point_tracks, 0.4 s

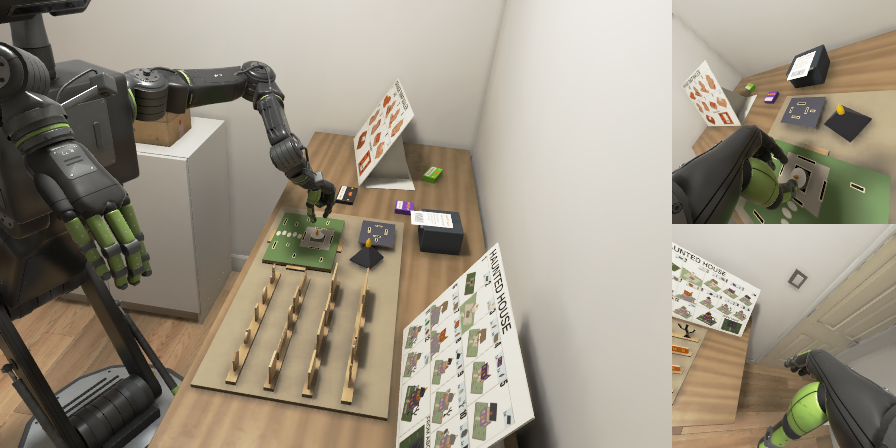R -278 34 639, -7 85 52, 83 34 -45, 96, tips 15 -12 123, 21 106 124, 4 106 125, -13 107 122, -28 104 102. L -43 -22 1388, -7 85 52, -75 29 -59, 13, tips 15 -27 124, 15 -67 125, 6 -43 74, -10 -40 66, -21 -39 60. Base. Camera 806, 7 -85 -52
0: (90.7, 160.8, 0.577)
1: (78.9, 234.1, 0.665)
2: (139.1, 268.5, 0.613)
3: (0.015, -0.012, 0.123)
4: (0.021, 0.106, 0.124)
5: (0.004, 0.106, 0.125)
6: (-0.013, 0.107, 0.122)
7: (-0.028, 0.104, 0.102)
10: (321.5, 174.1, 1.326)
11: (313.9, 216.7, 1.378)
12: (323.5, 213.1, 1.398)
13: (0.015, -0.027, 0.124)
14: (0.015, -0.067, 0.125)
15: (0.006, -0.043, 0.074)
16: (-0.010, -0.040, 0.066)
17: (-0.021, -0.039, 0.060)
base: (0.000, 0.000, 0.000)

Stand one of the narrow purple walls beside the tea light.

0: (90.8, 161.5, 0.576)
1: (79.1, 234.8, 0.664)
2: (139.3, 269.2, 0.612)
10: (327.2, 177.9, 1.253)
11: (320.6, 221.4, 1.311)
12: (327.9, 220.2, 1.318)
13: (0.016, -0.045, 0.119)
14: (0.018, -0.047, 0.120)
15: (0.006, -0.043, 0.072)
16: (-0.010, -0.040, 0.064)
17: (-0.021, -0.039, 0.057)
